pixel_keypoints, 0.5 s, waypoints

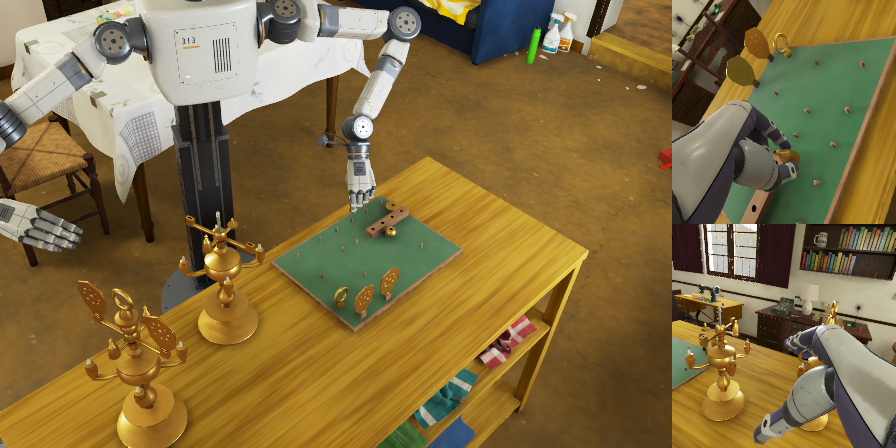R -574 15 1416, 61 40 68, 72 7 -69, 96, tips 15 -12 123, 21 106 124, 4 106 125, -13 107 122, -28 104 102. L 49 -52 1926, -4 75 66, -11 -66 74, 6, tips 15 -32 125, 16 -62 126, 7 -44 67, -10 -40 60, -21 -40 54. Base. Camera 2156, 4 -75 -66

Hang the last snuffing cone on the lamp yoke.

R175475500 L494415442492465443492472446t501491498i501509498m500500498r500498497l500499498 B500500500
